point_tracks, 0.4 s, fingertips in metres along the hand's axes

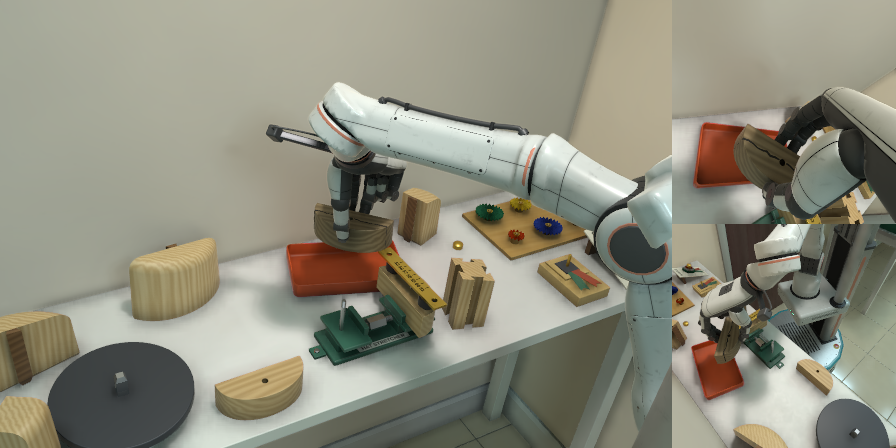R 25 -7 1251, -6 82 57, 34 -52 78, 50, tips 21 30 176, 34 101 178, 8 101 178, -14 60 80, -31 59 72. Base. Camera 1681, 6 -82 -57
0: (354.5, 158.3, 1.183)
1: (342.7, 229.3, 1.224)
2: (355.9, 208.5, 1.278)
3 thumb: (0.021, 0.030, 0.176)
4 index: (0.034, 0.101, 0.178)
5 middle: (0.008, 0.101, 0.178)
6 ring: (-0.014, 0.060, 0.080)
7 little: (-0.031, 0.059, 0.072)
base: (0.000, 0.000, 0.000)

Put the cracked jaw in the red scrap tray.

0: (355.3, 156.7, 1.240)
1: (348.8, 222.8, 1.287)
2: (350.3, 205.7, 1.332)
3 thumb: (0.023, 0.055, 0.171)
4 index: (0.032, 0.086, 0.175)
5 middle: (0.008, 0.089, 0.174)
7 little: (-0.030, 0.059, 0.072)
